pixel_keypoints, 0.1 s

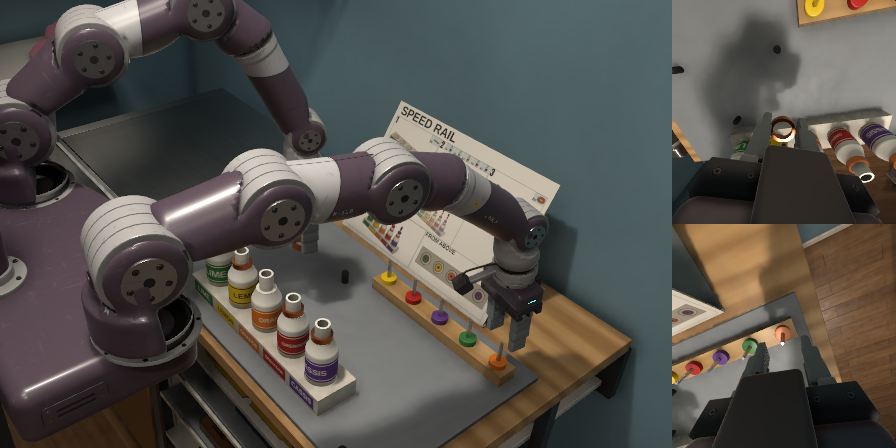R 282 179 1235, 4 80 60, 45 52 -73, 47. L -55 28 1353, -1 81 58, 33 55 -76, 35. Base. Camera 1806, 4 -82 -57

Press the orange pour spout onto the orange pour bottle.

R675578500656641500680678500 L460447460461538470458528451 B500500500
